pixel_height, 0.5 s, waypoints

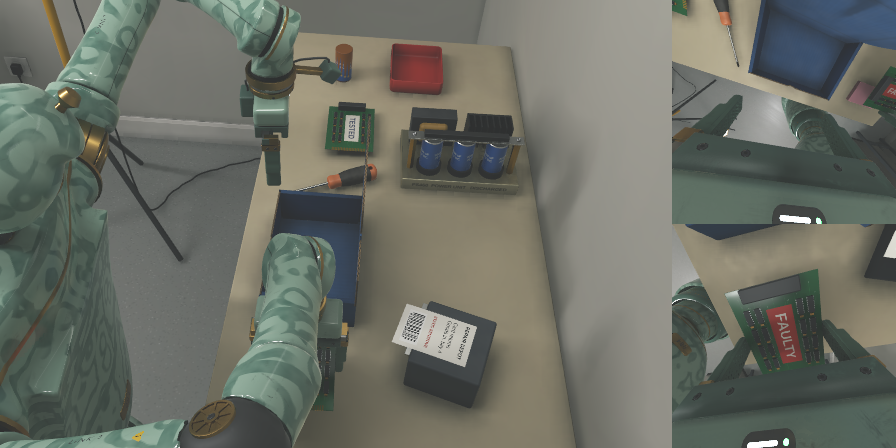R -28 837 487, 0 100 -1, 100 0 -4, 99. L -75 699 772, 0 100 0, 3 0 -100, 110. Base. Camera 951, 2 75 67, 100 -3 0

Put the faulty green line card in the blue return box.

R299359115501501500493 L274150252 B486528494
